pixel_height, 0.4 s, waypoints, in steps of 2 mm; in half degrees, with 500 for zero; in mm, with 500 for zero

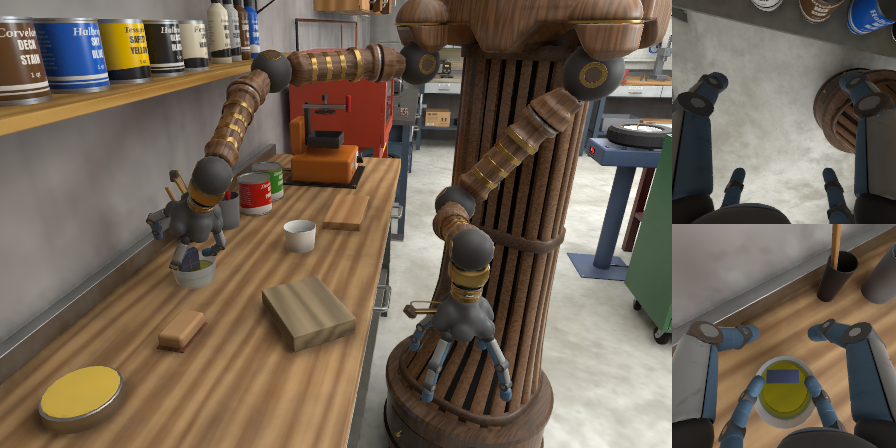R -388 498 1028, -46 76 45, 88 46 13, 100, tips 0 -60 179, 59 0 179, 1 60 179, -58 0 178. L 255 673 773, 0 100 0, -71 0 70, 195, tips 0 110 179, 110 0 179, 0 -110 179, -110 0 179. Camera 1466, 0 40 92, 100 1 0

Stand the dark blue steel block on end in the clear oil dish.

R183235496500500500501t500500500i501500500m498500500r493502501 L456366397500500500500
